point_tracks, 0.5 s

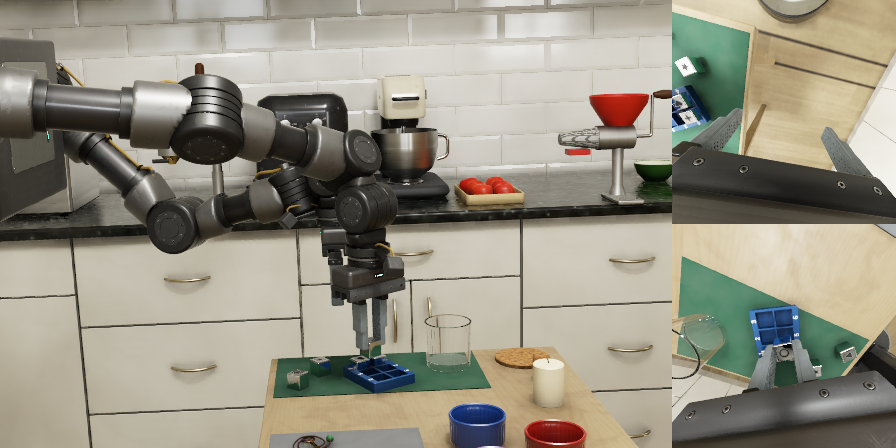R 54 180 1373, 4 98 19, -79 14 -60, 24. L 1 118 1573, 4 98 18, -2 -18 98, 110. Camera 496, -4 -98 -18
0: (367.2, 263.2, 1.351)
1: (380.2, 334.8, 1.386)
2: (358.7, 341.0, 1.360)
10: (333.1, 222.9, 1.551)
11: (334.9, 279.9, 1.637)
12: (336.6, 298.4, 1.509)

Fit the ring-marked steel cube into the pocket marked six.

0: (376.4, 272.1, 1.325)
1: (384.6, 346.9, 1.352)
2: (373.7, 349.5, 1.342)
10: (333.1, 222.9, 1.552)
11: (334.9, 279.9, 1.637)
12: (336.6, 298.4, 1.509)
